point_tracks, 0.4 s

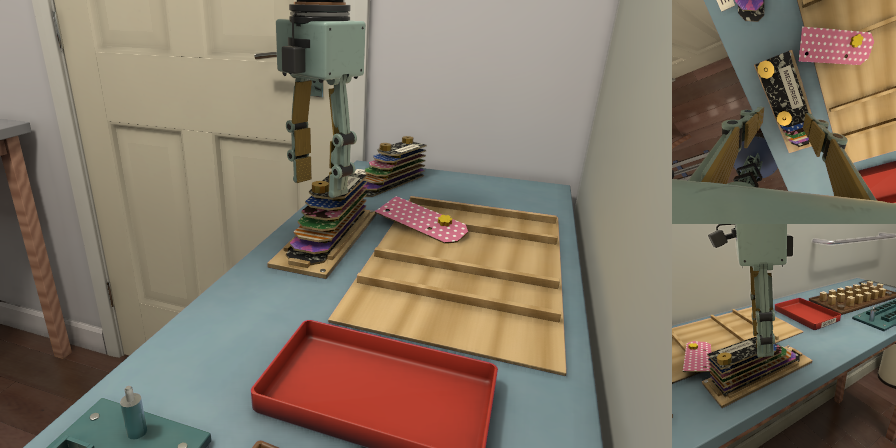R -27 -82 855, -1 91 41, 67 31 -68, 80. Camera 1302, 1 -91 -41
0: (318.8, 101.0, 0.806)
1: (300.1, 166.5, 0.889)
2: (338.9, 181.3, 0.821)

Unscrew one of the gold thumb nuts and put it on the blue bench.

0: (319.0, 100.7, 0.806)
1: (307.7, 169.0, 0.876)
2: (331.0, 177.9, 0.835)
